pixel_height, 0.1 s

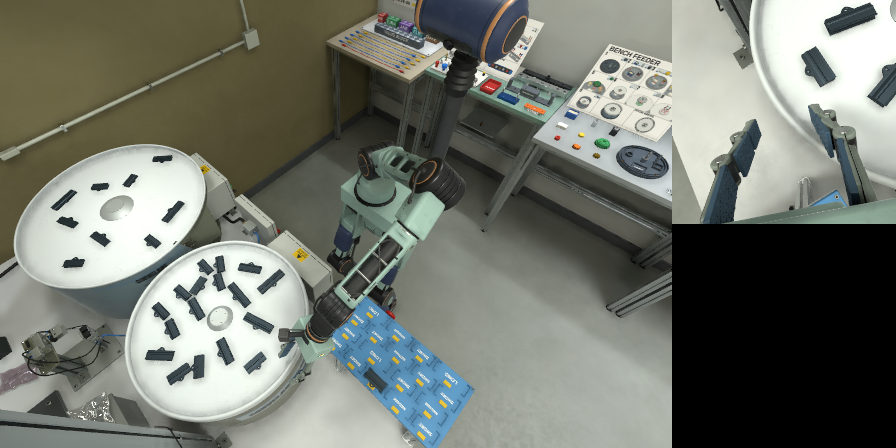R -149 947 194, -46 85 -24, -47 0 88, 66. Base. Camera 1011, -2 82 57, 100 3 0

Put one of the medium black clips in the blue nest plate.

R265361069498510505500
